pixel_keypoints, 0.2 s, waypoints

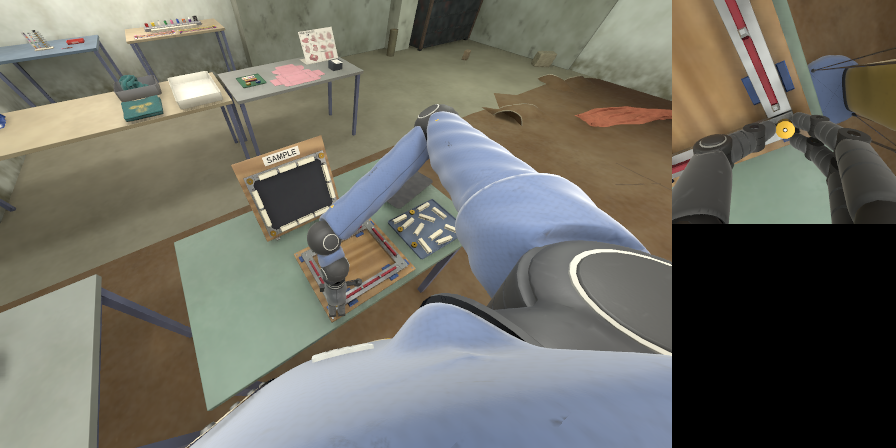R -2 283 815, 0 62 78, 10 78 -62, 19, tips 0 -22 177, 15 19 178, -15 19 178. Base. Camera 872, 0 -60 -80

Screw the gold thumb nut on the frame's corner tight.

R498596501498610497499621505t500502499i500494499m500495499 B500500500
